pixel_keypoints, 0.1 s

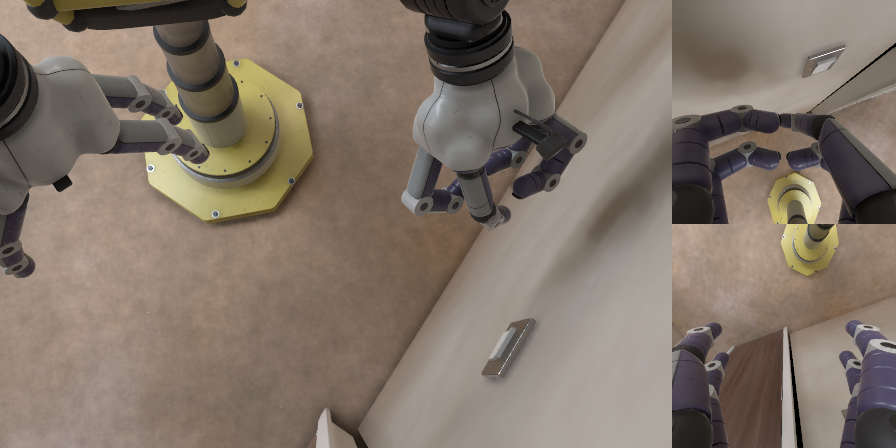R -277 -44 703, -2 23 97, 81 -56 15, 202, tips 29 -117 235, 29 116 235, -29 116 235, -29 -116 235. L 212 -18 786, 31 62 72, -81 57 -14, 0, tips 0 0 234, 29 -18 173, -29 -18 173, -29 18 173. Camera 2010, 2 -23 -97

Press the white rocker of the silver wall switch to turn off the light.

R217388500176524501342365500 L625413524642526501654513502t499500500i500500500m500500500r500500500
